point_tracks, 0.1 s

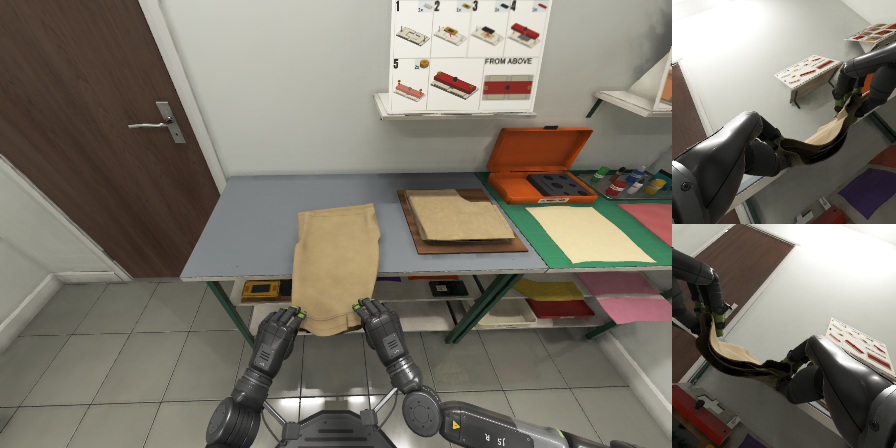R 57 213 594, -38 -23 90, -20 -93 -32, 1, tips 16 39 124, 22 55 126, 4 56 125, -12 49 122, -28 51 109. L -86 225 579, 34 -24 91, -19 93 31, 2, tips 14 -37 126, 20 -54 126, 4 -55 128, -13 -47 122, -28 -49 110. Base. Head 0 41. Camera 584, 0 -71 -70
0: (385.7, 342.2, 0.486)
1: (358.9, 312.9, 0.597)
2: (357.4, 305.8, 0.590)
3: (0.016, 0.039, 0.124)
4: (0.022, 0.055, 0.126)
5: (0.004, 0.056, 0.125)
6: (-0.012, 0.049, 0.122)
7: (-0.028, 0.051, 0.109)
10: (270.2, 353.2, 0.470)
11: (298.7, 320.4, 0.582)
12: (300.0, 313.0, 0.575)
13: (0.014, -0.037, 0.126)
14: (0.020, -0.054, 0.126)
15: (0.004, -0.055, 0.128)
16: (-0.013, -0.047, 0.122)
17: (-0.028, -0.049, 0.110)
base: (0.000, 0.000, 0.000)
head: (-0.001, 0.721)

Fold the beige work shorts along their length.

0: (385.8, 342.3, 0.485)
1: (358.8, 312.8, 0.596)
2: (357.5, 306.2, 0.590)
3: (0.017, 0.057, 0.117)
4: (0.020, 0.042, 0.121)
5: (0.004, 0.050, 0.123)
10: (269.9, 353.2, 0.469)
11: (298.6, 320.2, 0.582)
12: (299.9, 313.5, 0.575)
13: (0.017, -0.064, 0.116)
14: (0.020, -0.040, 0.121)
15: (0.004, -0.045, 0.123)
17: (-0.028, -0.050, 0.110)
head: (0.001, 0.721)
